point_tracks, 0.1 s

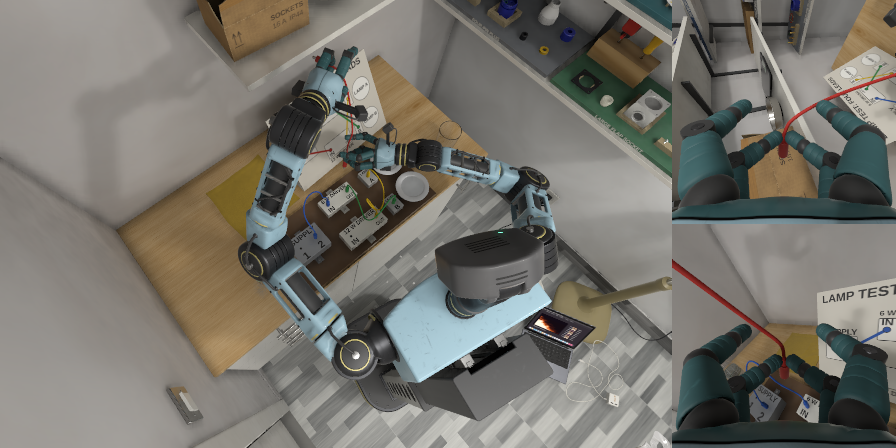R 30 -200 1074, -98 -9 19, 20 -69 69, 66, tips 19 -41 131, 19 41 131, -19 9 127, -19 -9 127. L 7 -302 757, 32 -71 63, -20 60 77, 66, tips 19 41 131, 19 -41 131, -19 -9 127, -19 9 127. Base. Camera 1260, 0 -35 -94
0: (389.5, 153.0, 1.051)
1: (343.1, 159.7, 1.044)
2: (348.7, 142.1, 1.104)
3: (0.019, -0.041, 0.131)
4: (0.019, 0.041, 0.131)
5: (-0.019, 0.009, 0.127)
6: (-0.019, -0.009, 0.127)
10: (316.9, 99.4, 0.681)
11: (334.1, 87.6, 0.790)
12: (343.0, 47.3, 0.724)
13: (0.019, 0.041, 0.131)
14: (0.019, -0.041, 0.131)
15: (-0.019, -0.009, 0.127)
16: (-0.019, 0.009, 0.127)
base: (0.000, 0.000, 0.000)

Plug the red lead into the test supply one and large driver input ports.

4: (0.019, 0.042, 0.131)
5: (-0.019, -0.005, 0.119)
6: (-0.019, 0.005, 0.120)
10: (316.9, 99.3, 0.681)
11: (334.1, 87.6, 0.790)
12: (343.1, 47.2, 0.724)
13: (0.019, 0.041, 0.130)
15: (-0.019, 0.004, 0.119)
16: (-0.019, -0.005, 0.120)
